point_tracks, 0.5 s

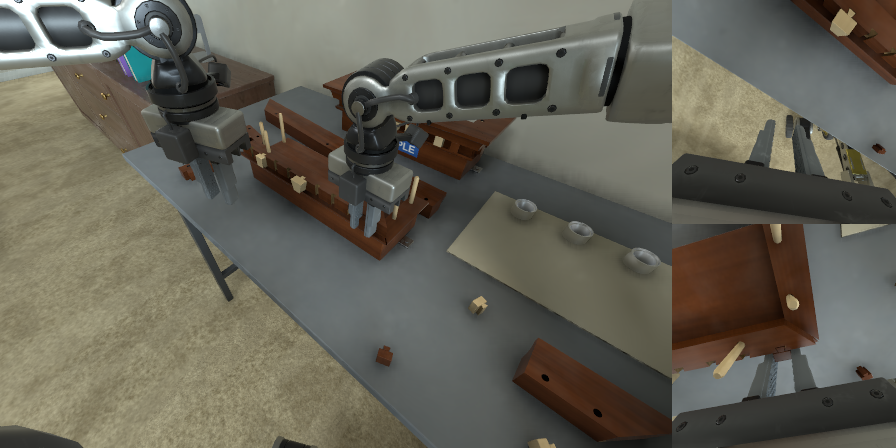R 45 0 469, 0 70 72, 74 48 -47, 19. L -168 -47 416, 0 70 71, 93 27 -26, 24. Base. Head 12 46. Camera 1227, 0 -70 -72
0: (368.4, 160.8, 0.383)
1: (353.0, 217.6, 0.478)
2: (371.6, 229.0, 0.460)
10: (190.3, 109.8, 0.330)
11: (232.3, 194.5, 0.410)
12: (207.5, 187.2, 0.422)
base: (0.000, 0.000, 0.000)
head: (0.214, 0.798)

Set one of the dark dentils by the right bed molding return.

0: (368.5, 160.8, 0.383)
1: (353.0, 217.6, 0.478)
2: (371.7, 229.0, 0.460)
10: (190.7, 109.9, 0.331)
11: (232.6, 194.5, 0.411)
12: (207.8, 187.2, 0.422)
head: (0.210, 0.802)
